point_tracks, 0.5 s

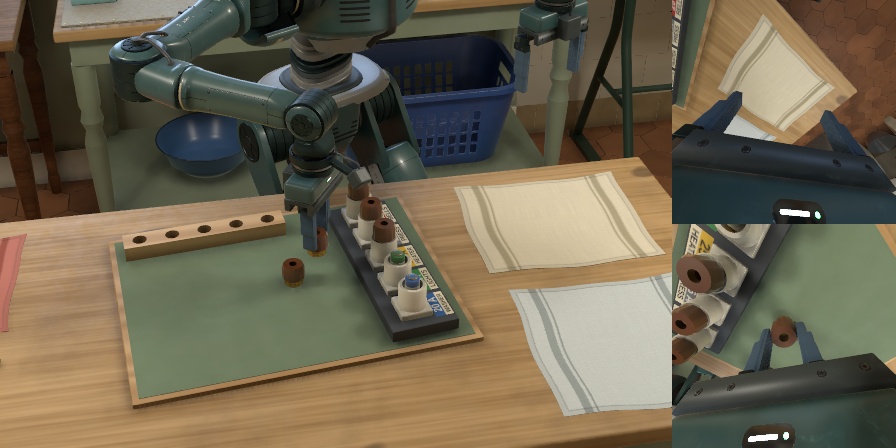R -31 16 1609, 2 82 57, -40 53 -75, 34. L 349 -248 1727, 2 83 56, 81 -35 48, 110. Base. Camera 1849, -2 -83 -56
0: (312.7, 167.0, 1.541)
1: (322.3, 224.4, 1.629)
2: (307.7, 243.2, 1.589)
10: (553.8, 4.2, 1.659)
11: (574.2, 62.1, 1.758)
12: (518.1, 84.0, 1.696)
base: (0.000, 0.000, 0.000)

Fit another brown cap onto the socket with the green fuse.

0: (381.2, 158.6, 1.503)
1: (378.8, 223.8, 1.579)
2: (382.7, 231.1, 1.563)
10: (553.7, 3.9, 1.659)
11: (574.1, 61.9, 1.758)
12: (517.9, 83.7, 1.696)
